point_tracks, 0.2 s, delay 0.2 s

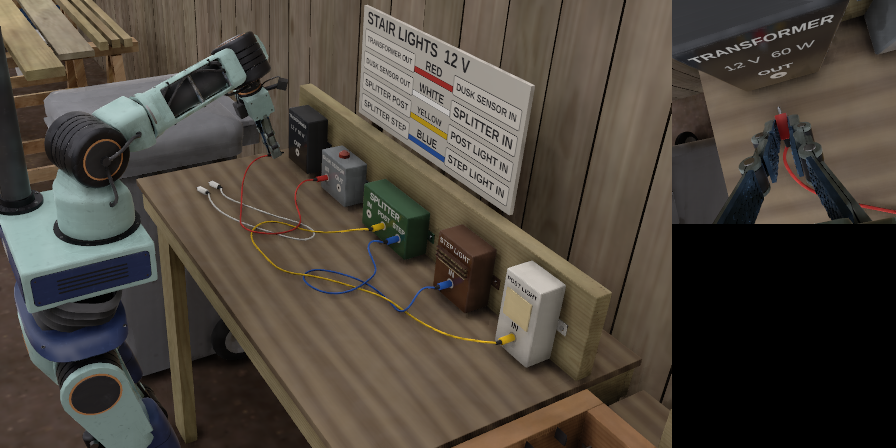R -163 -195 2032, 26 73 63, 49 47 -74, 12. Base. Camera 1778, 3 -86 -51
0: (257.0, 109.7, 1.957)
1: (269.2, 145.3, 2.044)
2: (274.6, 150.3, 2.020)
base: (0.000, 0.000, 0.000)

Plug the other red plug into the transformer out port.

0: (268.8, 110.0, 1.964)
1: (281.6, 146.6, 2.046)
2: (284.8, 149.7, 2.031)
